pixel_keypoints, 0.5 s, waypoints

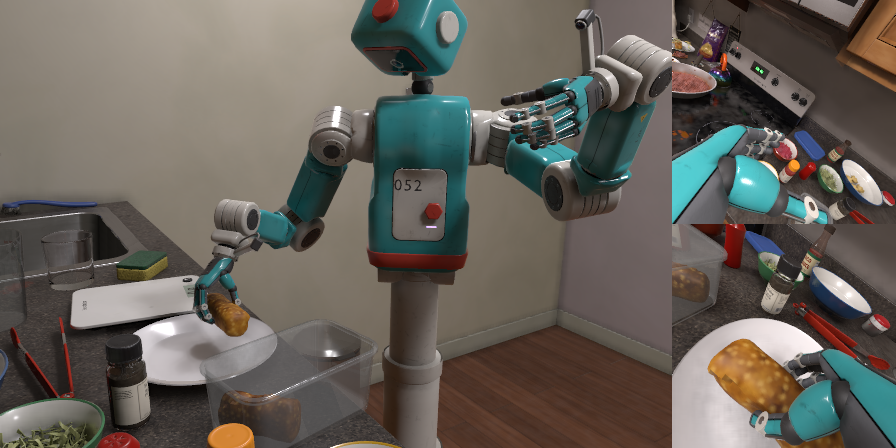R -182 144 934, 30 95 2, -81 26 -53, 34, tips 10 7 82, 14 51 83, 3 50 82, -9 46 80, -18 47 72. L 181 -116 596, -96 18 23, 13 -44 89, 63, tips 10 8 81, 14 -69 82, 3 -70 83, -8 -70 80, -19 -69 68. Camera 455, 0 -97 -26

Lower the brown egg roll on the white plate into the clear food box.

R370489429410589450393605447t500504500i500498500m500501500r500498500l500500500 L799288500
